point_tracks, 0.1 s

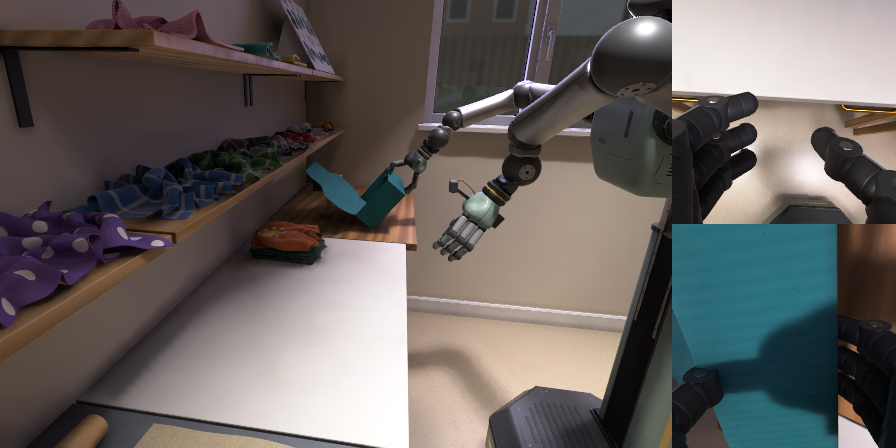R 237 -160 1564, -64 70 31, 75 66 7, 67, tips 0 -45 145, 23 39 147, 0 40 147, -23 41 147. L 257 49 928, -60 72 36, 17 -32 93, 38, tips 0 29 145, 23 -26 147, 0 -27 147, -23 -27 147. Base. Camera 1268, 2 -95 -32
0: (416.3, 159.8, 1.526)
1: (386.8, 175.3, 1.561)
2: (403.0, 189.8, 1.567)
3: (0.000, -0.045, 0.145)
4: (0.023, 0.039, 0.147)
5: (0.000, 0.040, 0.147)
6: (-0.023, 0.041, 0.147)
10: (481.8, 206.1, 0.885)
11: (443.6, 239.4, 0.954)
12: (445.7, 248.4, 0.901)
13: (0.000, 0.029, 0.145)
14: (0.023, -0.026, 0.147)
15: (0.000, -0.027, 0.147)
16: (-0.023, -0.027, 0.147)
base: (0.000, 0.000, 0.000)

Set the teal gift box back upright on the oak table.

0: (420.5, 162.9, 1.529)
1: (391.2, 177.6, 1.562)
2: (403.8, 190.6, 1.569)
3: (0.000, -0.037, 0.145)
4: (0.023, 0.036, 0.146)
5: (0.000, 0.034, 0.146)
6: (-0.023, 0.033, 0.146)
10: (481.9, 206.0, 0.885)
11: (443.7, 239.2, 0.955)
12: (445.8, 248.2, 0.901)
13: (0.000, 0.028, 0.145)
15: (0.000, -0.027, 0.146)
16: (-0.023, -0.026, 0.147)
